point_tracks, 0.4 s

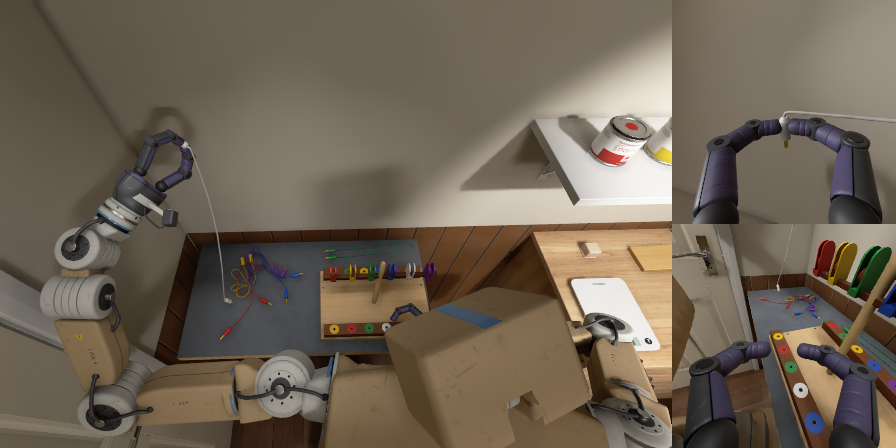R 133 257 862, -92 -6 40, 29 -78 55, 27, tips 0 -22 130, 0 22 131. L -261 -147 592, 56 -80 21, 8 31 95, 4, tips 0 12 129, 0 -9 129. Base. Camera 1012, 0 -57 -82
0: (436.5, 333.8, 0.815)
1: (385.5, 333.6, 0.849)
2: (389.4, 316.0, 0.875)
3: (0.000, -0.022, 0.130)
4: (0.000, 0.022, 0.131)
10: (137.7, 192.9, 0.566)
11: (188.1, 142.4, 0.603)
12: (181.1, 134.8, 0.580)
13: (0.000, 0.012, 0.129)
14: (0.000, -0.009, 0.129)
base: (0.000, 0.000, 0.000)

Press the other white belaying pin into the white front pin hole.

0: (436.5, 333.7, 0.815)
1: (385.5, 333.5, 0.849)
2: (389.4, 316.0, 0.875)
3: (0.000, -0.023, 0.130)
4: (0.000, 0.022, 0.130)
10: (126.4, 158.6, 0.538)
11: (168.8, 95.4, 0.530)
12: (158.3, 90.1, 0.511)
13: (0.000, -0.004, 0.118)
14: (0.000, 0.018, 0.106)
